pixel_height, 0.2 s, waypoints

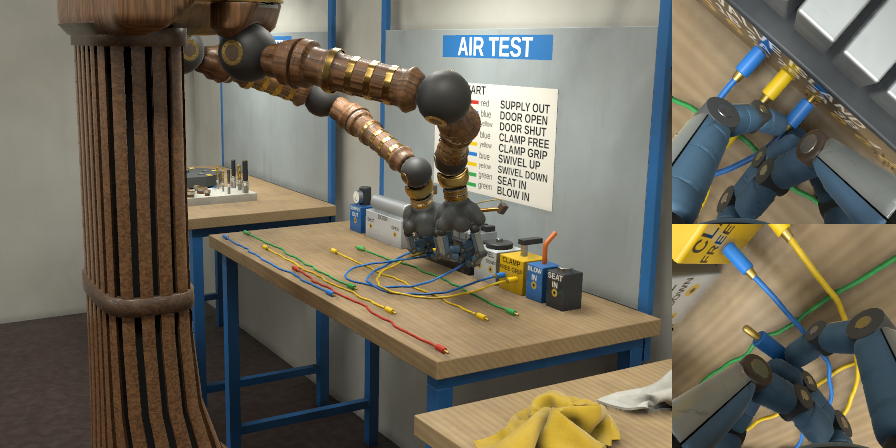R 329 557 2200, 18 98 10, -85 20 -48, 0, tips 0 35 115, 14 0 157, 0 -7 139, -9 0 156. L 269 586 2456, 21 88 43, 87 -36 33, 0, tips 0 -35 115, 9 0 171, 0 7 139, -14 1 172. Base. Camera 628, 0 20 98, 100 0 0

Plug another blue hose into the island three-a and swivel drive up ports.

R465265071t500499507i494500496m500494491r507500494 L430252044501502497500t500500506i516498508m500508489r484497507 B500500500
